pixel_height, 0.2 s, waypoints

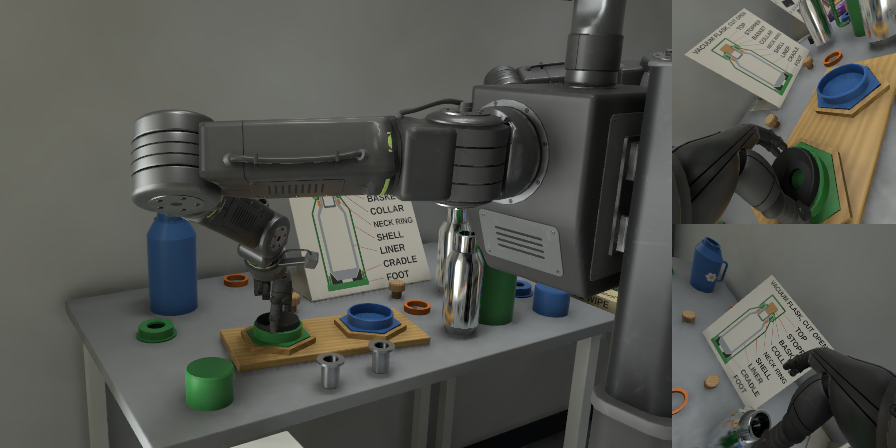R 237 249 1344, 0 100 -1, -76 1 66, 81, tips 12 -11 103, 20 89 104, 5 90 106, -8 34 56, -18 33 50. L -82 442 1053, 0 100 -1, -9 -1 -100, 69, tips 11 1 104, 20 -80 105, 5 -81 105, -8 -36 47, -18 -35 43. Base. Camera 501, 1 26 97, 100 -3 0

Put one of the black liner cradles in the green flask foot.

R462193202501499499499t500501501i500500500m500500500r500500500l501499499 L284298089500500500509t501507500i499495500m500494500r500500501l501501501
